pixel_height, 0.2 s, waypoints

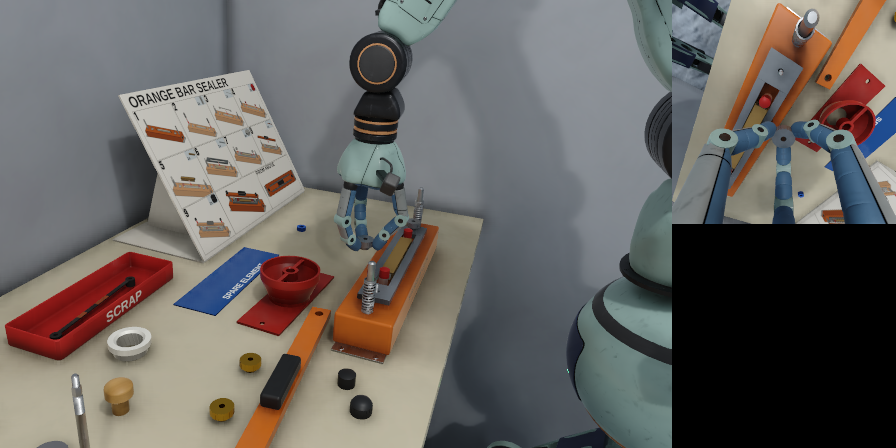R 64 327 739, 0 100 1, -95 0 32, 20, tips 0 -19 146, 15 9 147, -16 9 146. Base. Camera 437, 3 38 92, 100 -7 0

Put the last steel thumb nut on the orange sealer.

R373254107499500499485t500509496i488492494m512494494 B500500500
